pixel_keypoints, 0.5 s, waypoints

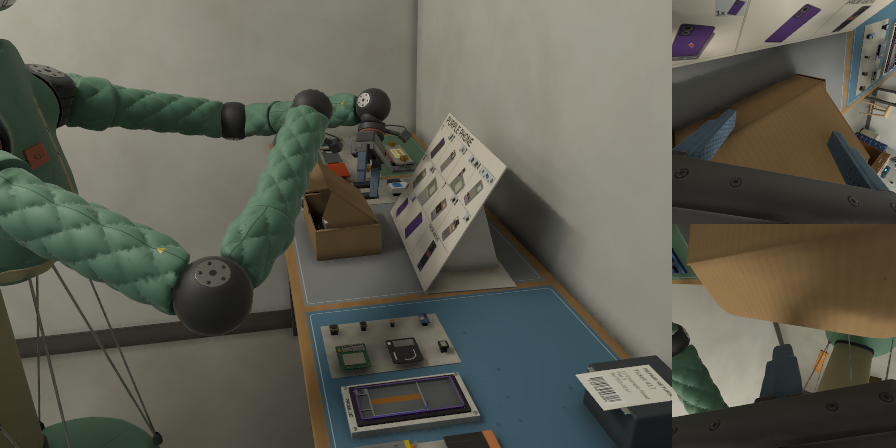R -125 -121 1409, -36 53 77, 16 85 -51, 0. L 77 -93 1481, -8 97 -22, -30 -23 -92, 108. Base. Camera 650, -4 -91 -41

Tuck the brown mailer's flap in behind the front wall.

R460371505444415505445426505 L535376498524434498538456498 B500500500
